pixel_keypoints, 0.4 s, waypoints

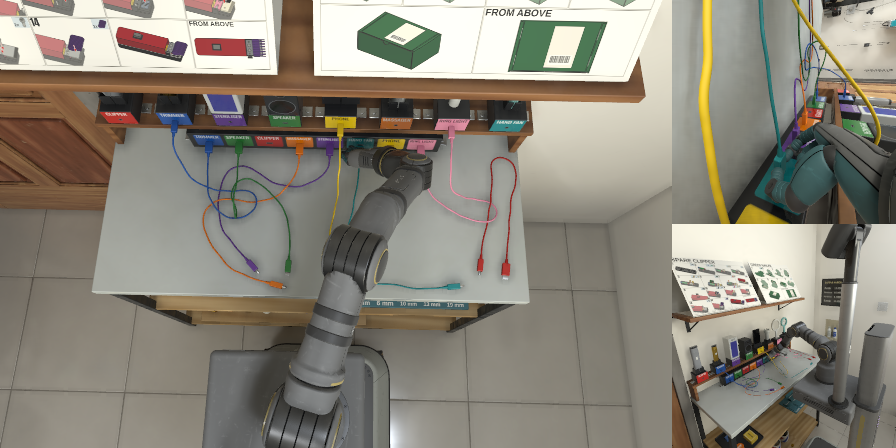R 55 -172 1217, 2 -45 89, -100 1 3, 5, tips 17 27 91, 15 52 92, 6 38 53. Base. Camera 1145, 0 -29 -96

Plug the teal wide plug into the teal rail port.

R524415500529387500515388500t500499500i499501500m500500500 B500500500
